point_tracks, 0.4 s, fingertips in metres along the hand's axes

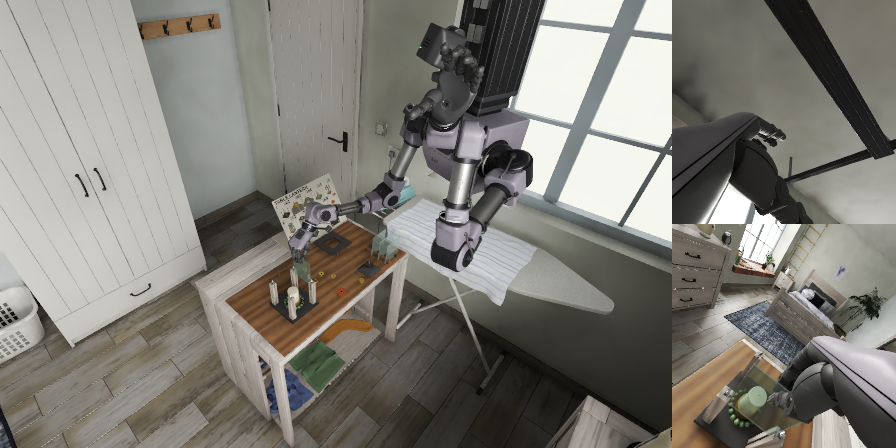R -148 155 1571, -6 84 54, -62 39 -68, 0, tips 15 40 123, 21 52 125, 5 52 124, -12 43 56, -28 40 50. L 167 -244 642, -55 28 -78, -41 73 55, 96, tips 15 12 123, 26 -105 124, 5 -106 125, -16 -106 122, -40 -102 103. Base. Camera 1322, 0 -79 -61
0: (300.5, 236.4, 1.506)
1: (301.9, 258.3, 1.578)
2: (298.7, 260.5, 1.565)
3 thumb: (0.015, 0.040, 0.123)
4 index: (0.021, 0.052, 0.125)
5 middle: (0.005, 0.052, 0.124)
6 ring: (-0.012, 0.043, 0.056)
7 little: (-0.028, 0.040, 0.050)
10: (451.8, 84.4, 0.736)
11: (413.4, 113.0, 0.674)
12: (450.0, 50.4, 0.610)
13 thumb: (0.015, 0.012, 0.123)
14 index: (0.026, -0.105, 0.124)
15 middle: (0.005, -0.106, 0.125)
16 ring: (-0.016, -0.106, 0.122)
17 little: (-0.040, -0.102, 0.103)
base: (0.000, 0.000, 0.000)

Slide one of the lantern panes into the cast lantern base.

0: (301.3, 247.1, 1.542)
1: (302.6, 268.1, 1.613)
2: (299.4, 270.3, 1.600)
3 thumb: (0.019, 0.070, 0.108)
4 index: (0.019, 0.034, 0.116)
5 middle: (0.005, 0.037, 0.116)
